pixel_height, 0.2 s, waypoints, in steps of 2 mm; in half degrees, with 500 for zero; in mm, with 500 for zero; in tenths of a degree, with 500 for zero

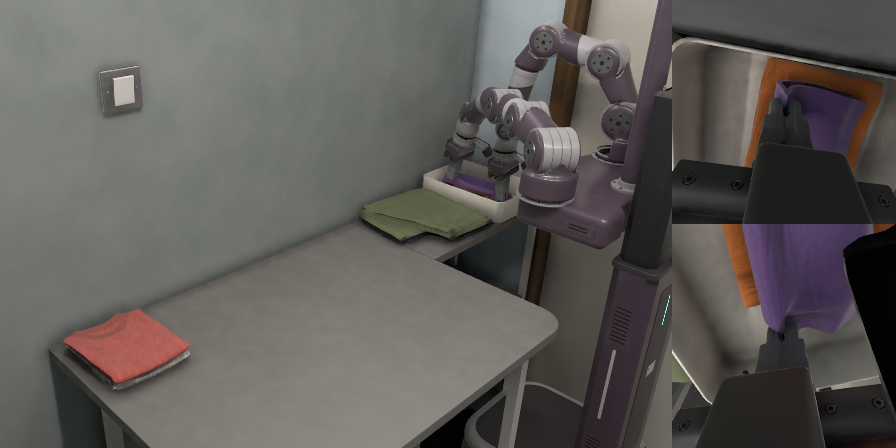R 524 833 1975, 7 100 7, 70 -9 71, 4. L 394 824 2119, -15 97 20, 71 -3 70, 4. Base. Camera 1667, 1 43 90, 100 -2 0

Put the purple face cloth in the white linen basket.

R501193420500500500499 L451173423499500500496 B501500500
